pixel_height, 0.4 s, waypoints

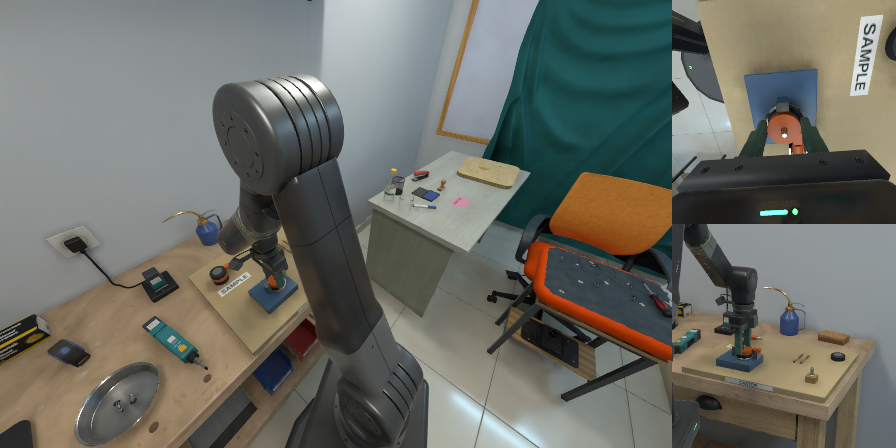R -193 581 436, 0 100 0, -77 0 64, 47. Base. Camera 658, 0 63 77, 100 0 0

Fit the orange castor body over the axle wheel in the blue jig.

R274279077500500500521 B500500500
